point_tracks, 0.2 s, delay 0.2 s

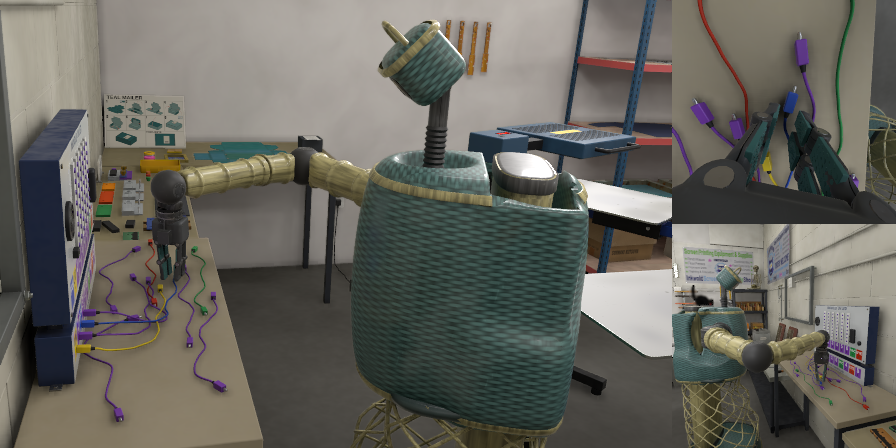R -430 123 1760, -4 93 36, 98 10 -15, 24. Base. Camera 694, 5 -95 -30
0: (169.5, 227.2, 1.717)
1: (163.9, 268.7, 1.763)
2: (179.6, 270.5, 1.757)
base: (0.000, 0.000, 0.000)

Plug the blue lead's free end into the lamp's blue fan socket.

0: (169.5, 229.7, 1.719)
1: (163.8, 271.2, 1.765)
2: (179.5, 273.0, 1.759)
